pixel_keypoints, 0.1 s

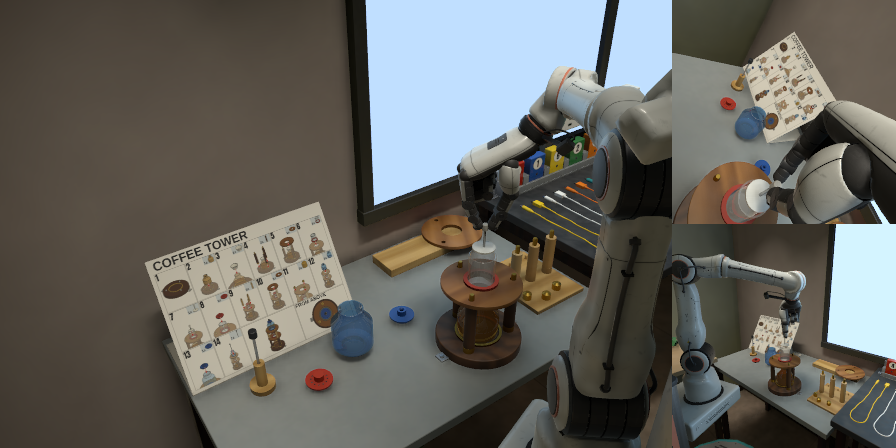R 298 -6 1169, 7 86 51, -98 -5 21, 0, tips 21 50 176, 23 78 178, 9 64 89, -15 61 79, -31 59 72. Base. Camera 935, -7 -85 -52

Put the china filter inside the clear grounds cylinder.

R649420506651500506638500507t501507498i501493497m500500500r500500500l501499501
